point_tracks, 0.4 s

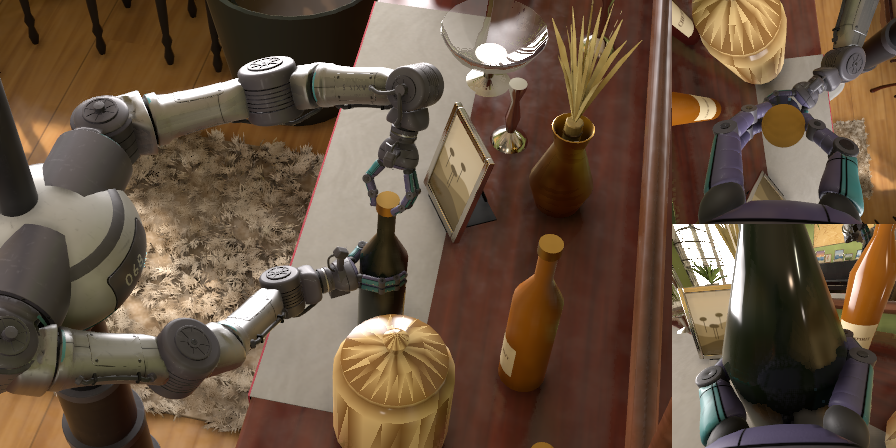R 83 55 1633, 94 -26 22, 34 72 -61, 58, tips 0 -34 96, 8 35 97, -8 35 97. L 71 -28 1524, -20 91 37, -91 -32 27, 23, tips 0 18 96, 8 -15 97, -8 -18 96. Camera 1441, 0 -64 -77
0: (314.7, 281.7, 1.607)
1: (380.9, 241.0, 1.657)
2: (400.1, 279.2, 1.609)
3: (0.000, -0.034, 0.096)
4: (0.008, 0.035, 0.097)
5: (-0.008, 0.035, 0.097)
10: (405.3, 122.0, 1.480)
11: (371.8, 197.9, 1.530)
12: (400.2, 207.5, 1.518)
13: (0.000, 0.018, 0.096)
14: (0.008, -0.015, 0.097)
15: (-0.008, -0.018, 0.096)

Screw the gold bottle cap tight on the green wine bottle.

0: (314.7, 283.1, 1.607)
1: (382.3, 245.5, 1.653)
2: (398.1, 276.2, 1.615)
3: (0.000, 0.002, 0.086)
4: (0.008, 0.004, 0.092)
5: (-0.008, 0.004, 0.092)
10: (400.0, 120.4, 1.481)
11: (370.4, 198.9, 1.529)
12: (401.9, 206.0, 1.520)
13: (0.000, 0.019, 0.095)
14: (0.008, -0.016, 0.096)
15: (-0.008, -0.019, 0.096)
